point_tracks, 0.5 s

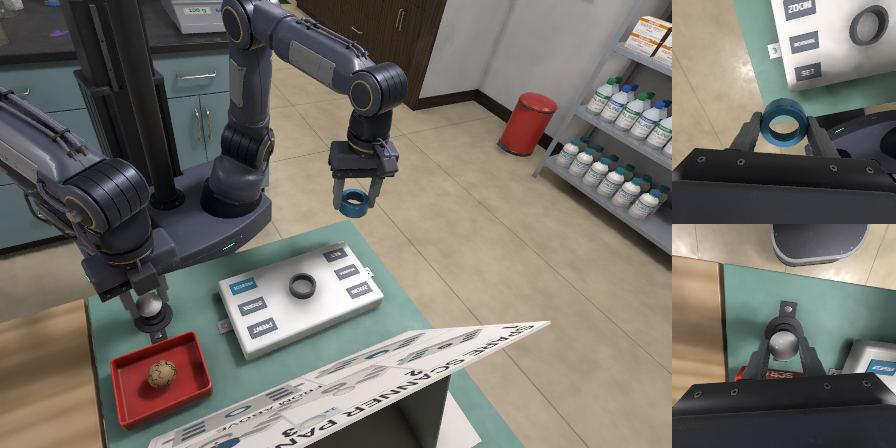R -297 123 615, -13 71 70, 74 -40 54, 36. L 34 -43 739, -13 71 69, -97 5 -23, 56. Base. Camera 597, 12 -71 -69
0: (128.4, 250.9, 0.532)
1: (128.5, 310.1, 0.600)
2: (164.2, 291.9, 0.631)
10: (364.5, 146.7, 0.656)
11: (333.7, 200.9, 0.730)
12: (372.1, 199.3, 0.748)
base: (0.000, 0.000, 0.000)

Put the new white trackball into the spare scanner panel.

0: (173.5, 213.9, 0.505)
1: (170.1, 279.4, 0.575)
2: (201.6, 263.8, 0.602)
10: (364.6, 146.6, 0.656)
11: (336.2, 200.7, 0.732)
12: (369.6, 199.4, 0.747)
